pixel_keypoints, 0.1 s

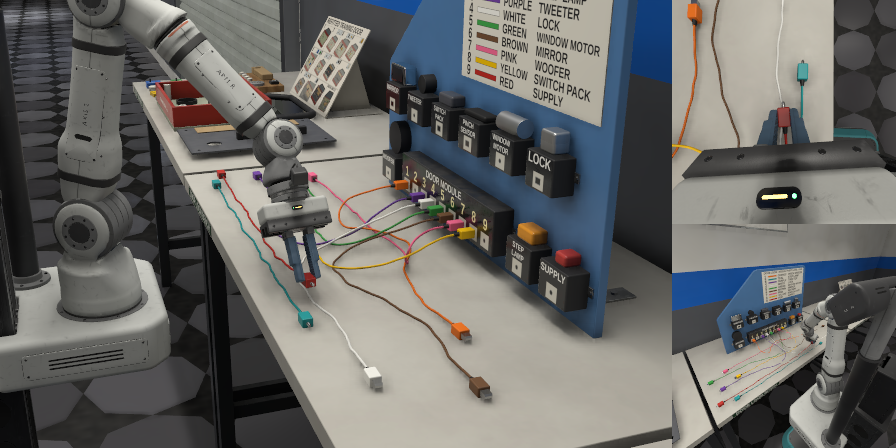R -47 81 1401, 23 96 -15, -91 16 -38, 17. Base. Camera 604, -1 -94 -34

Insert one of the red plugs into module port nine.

R457437491483539493473543496 B500500500
